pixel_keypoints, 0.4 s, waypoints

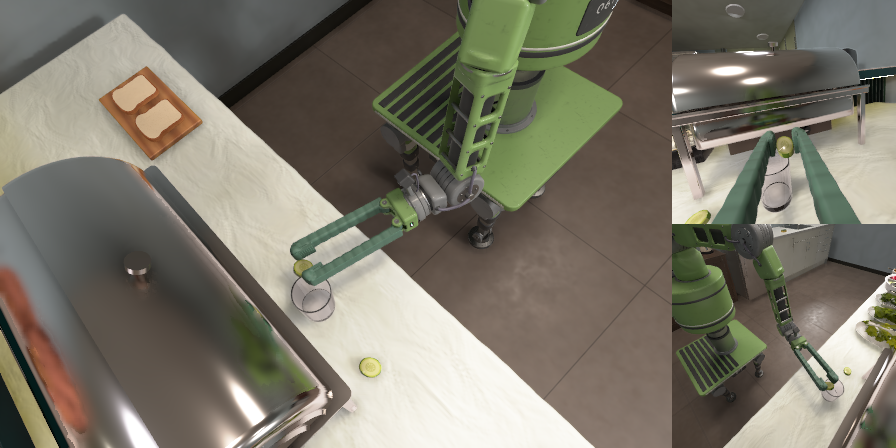R -53 71 854, -88 48 -2, -44 -78 45, 33. Camera 927, -14 -44 -89

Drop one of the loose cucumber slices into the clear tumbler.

R529543504477601490467569487
